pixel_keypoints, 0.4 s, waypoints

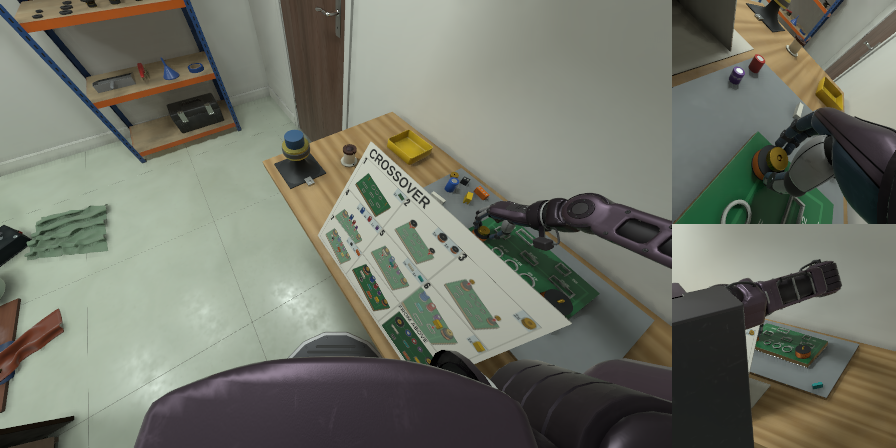R 394 16 591, 1 54 84, -55 -70 46, 30, tips 13 18 105, 20 61 106, 5 60 106, -8 34 55, -18 33 48. Base. Camera 572, 0 -54 -84

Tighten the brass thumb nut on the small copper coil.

R677465500657509517637505485t500500500i500499500m500500500r500501500l501499501 B500500500
